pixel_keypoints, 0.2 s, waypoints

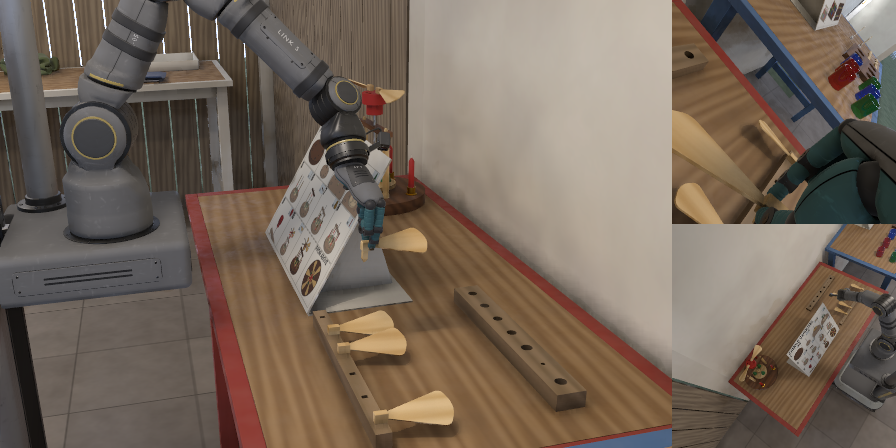R 49 25 1142, 2 94 33, 33 31 -89, 1, tips 13 30 103, 14 48 104, 5 38 53. Base. Camera 594, -2 -94 -34

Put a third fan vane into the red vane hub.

R536348523534462521539467526t500506498i500494498m500500500
